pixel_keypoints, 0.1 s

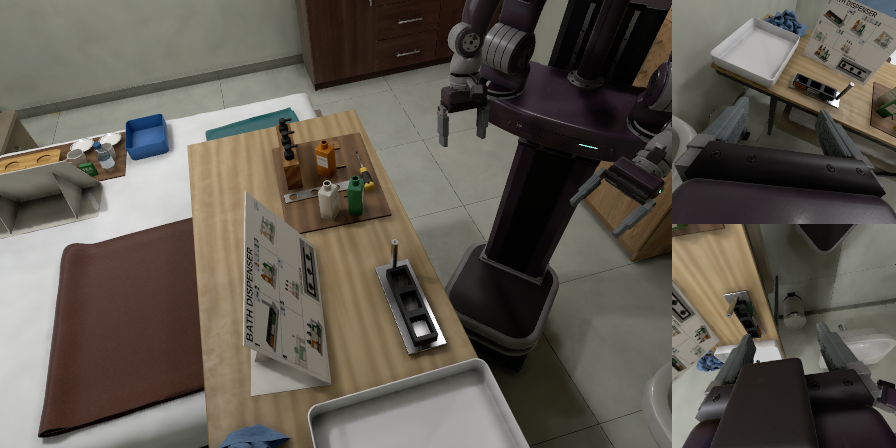R 308 -213 1097, 11 84 52, 96 -22 15, 89. L 544 -18 937, -68 71 17, -52 -63 58, 94. Base. Camera 1062, -7 -64 -76

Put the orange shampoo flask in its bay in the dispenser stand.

R615297503593374504628364510 L803423500 B500500500
